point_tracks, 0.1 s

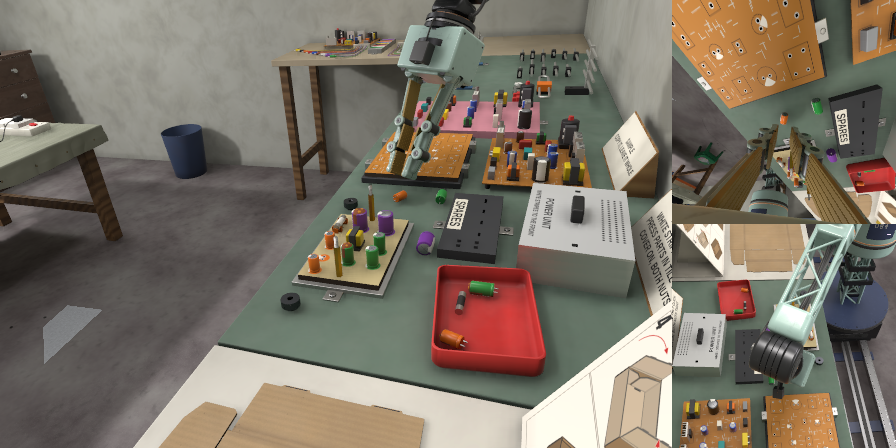R 127 -112 904, -30 95 13, 66 30 -68, 25. Camera 417, -9 -87 -48
0: (424.6, 98.9, 0.888)
1: (394.6, 159.8, 0.919)
2: (412.9, 165.1, 0.888)

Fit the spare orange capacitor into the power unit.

0: (424.8, 105.2, 0.894)
1: (395.0, 165.3, 0.926)
2: (413.0, 170.9, 0.895)
